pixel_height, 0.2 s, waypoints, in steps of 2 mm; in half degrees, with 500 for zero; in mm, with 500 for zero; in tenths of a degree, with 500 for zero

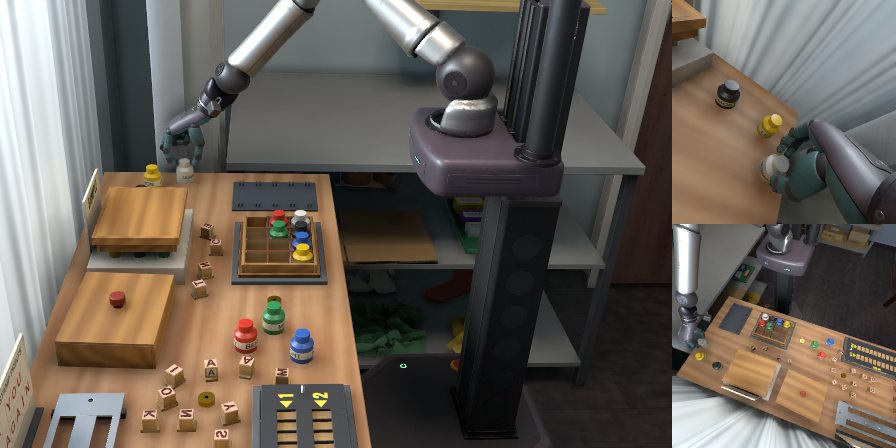R -313 842 1738, 0 100 0, -100 0 1, 33, tips 14 23 125, 24 71 126, 7 70 125, -10 40 66, -21 39 60. Base. Camera 1693, 2 50 87, 100 -5 0

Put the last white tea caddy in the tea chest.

R183160425500500500492t501506500i500493500m500495500r500500500l500500499 B500500500
